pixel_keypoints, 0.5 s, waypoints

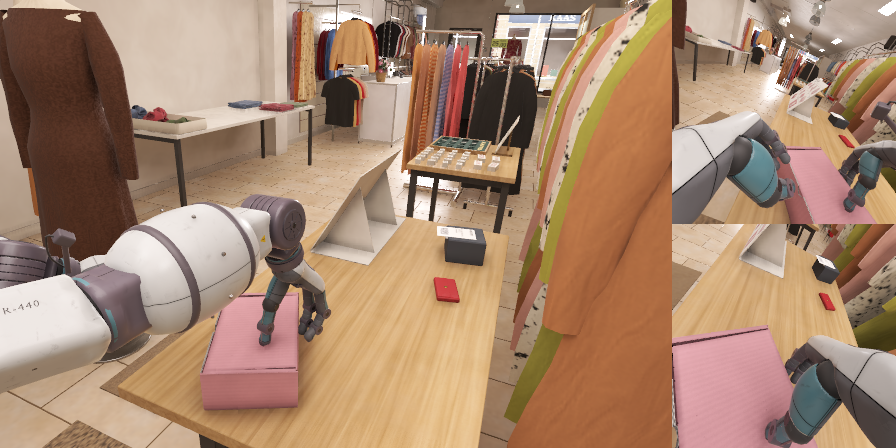R -93 205 801, -25 95 18, 68 4 73, 76, tips 22 9 153, 29 106 154, 6 104 155. L -300 137 785, 79 57 24, 0 38 -92, 25, tips 21 -35 153, 30 -81 155, 5 -80 155. Base. Camera 581, 4 -92 -38

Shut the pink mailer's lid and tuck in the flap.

R464575500432668503467657498t500503500i501500500m500500500 L281552502333617499343594505t501500500i500500500 B500500500
